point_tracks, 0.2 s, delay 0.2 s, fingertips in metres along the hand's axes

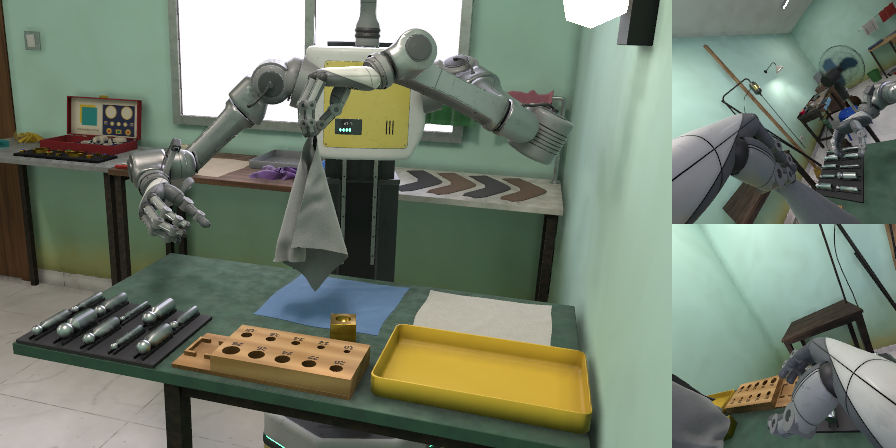R -272 -1 1238, 80 54 -24, -39 18 -90, 54, tips 13 16 134, 25 86 136, 7 86 135, -11 86 131. L -48 -169 1155, -44 90 5, 81 38 45, 0, tips 17 -42 135, 25 -50 134, 7 -54 137, -11 -52 132. Base. Camera 1303, 2 -96 -28
0: (145.3, 189.0, 1.267)
1: (202.9, 219.3, 1.271)
2: (180.1, 226.2, 1.205)
3 thumb: (0.013, 0.016, 0.134)
4 index: (0.025, 0.086, 0.136)
5 middle: (0.007, 0.086, 0.135)
6 ring: (-0.011, 0.086, 0.131)
10: (338.2, 66.2, 1.149)
11: (312.8, 130.2, 1.159)
12: (303.4, 125.1, 1.150)
13 thumb: (0.017, -0.042, 0.135)
14 index: (0.025, -0.050, 0.134)
15 middle: (0.007, -0.054, 0.137)
16 ring: (-0.011, -0.052, 0.132)
base: (0.000, 0.000, 0.000)

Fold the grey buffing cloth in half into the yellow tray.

0: (146.4, 197.2, 1.266)
1: (206.7, 221.7, 1.272)
2: (185.3, 230.0, 1.205)
3 thumb: (0.013, 0.015, 0.134)
4 index: (0.025, 0.086, 0.135)
10: (342.8, 65.7, 1.134)
11: (316.0, 129.9, 1.157)
12: (306.0, 124.7, 1.152)
13 thumb: (0.019, -0.057, 0.131)
14 index: (0.023, -0.045, 0.132)
15 middle: (0.006, -0.047, 0.134)
